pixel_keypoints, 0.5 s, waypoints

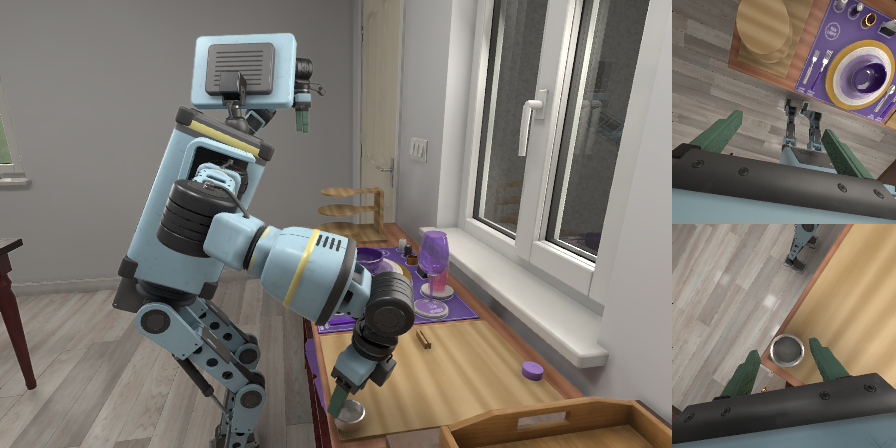R 21 290 629, -27 84 46, 58 -24 78, 68. L -125 -354 1374, 1 96 28, 28 27 -92, 110. Base. Camera 524, -1 -96 -29

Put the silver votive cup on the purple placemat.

R533709520497803520526755518 L464306500
